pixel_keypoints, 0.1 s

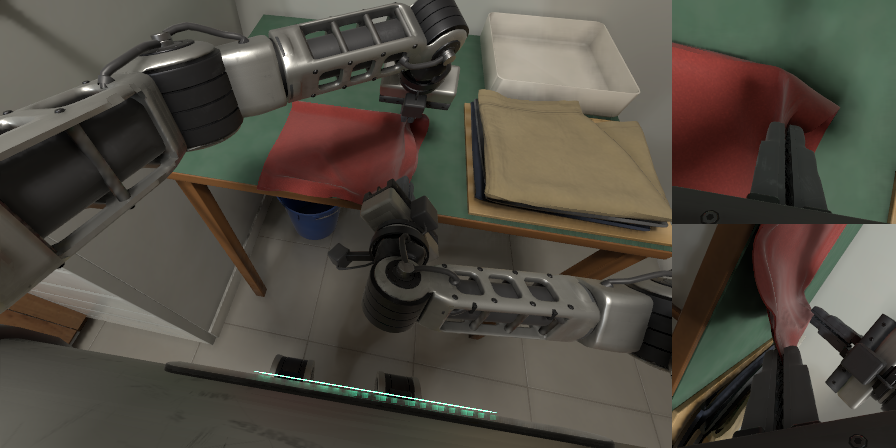R 106 -57 466, 22 -62 75, -64 -67 -37, 3. L 136 -205 561, 9 12 99, 98 17 -11, 2. Base. Head 9 58. Camera 1212, 0 -53 -85

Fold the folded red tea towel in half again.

R557519496570447488558430487 L580271488576332490561329491 B500500500
